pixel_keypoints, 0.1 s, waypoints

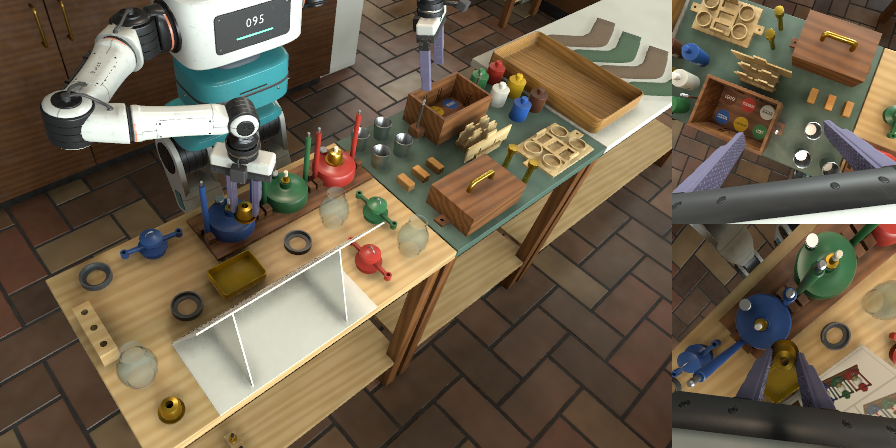R -208 -37 1242, -10 65 75, 98 20 -3, 39. L 264 -413 1479, 15 70 69, -35 69 -63, 128. Base. Camera 1059, 10 -64 -76

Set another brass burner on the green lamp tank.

R437391519425449512448446523 L594210500588294500601252500 B500500500
